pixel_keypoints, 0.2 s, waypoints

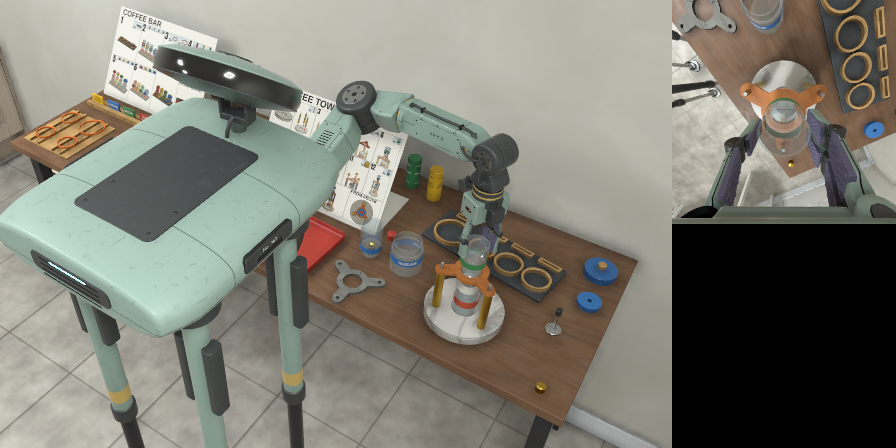R 308 49 1507, -1 75 66, 89 -29 34, 56. Base. Camera 1253, 2 -75 -66

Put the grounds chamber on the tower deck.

R647472503625541503650528502
